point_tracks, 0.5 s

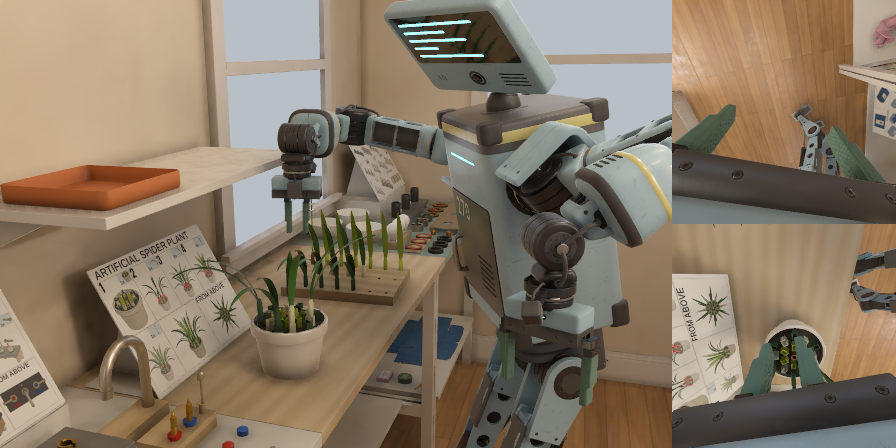R -90 9 1583, -1 97 23, 100 3 -9, 26. L 299 226 969, 2 97 22, -70 -14 69, 110. Base. Camera 686, -2 -97 -24
0: (296.0, 175.9, 1.556)
1: (286.6, 226.5, 1.585)
2: (306.2, 227.1, 1.581)
10: (548.1, 301.5, 0.942)
11: (504.3, 367.8, 1.014)
12: (588.0, 395.6, 0.924)
base: (0.000, 0.000, 0.000)

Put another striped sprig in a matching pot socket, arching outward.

0: (320.1, 169.8, 1.694)
1: (310.7, 216.4, 1.725)
2: (330.5, 217.0, 1.716)
10: (548.1, 301.4, 0.942)
11: (504.3, 367.8, 1.014)
12: (588.1, 395.5, 0.924)
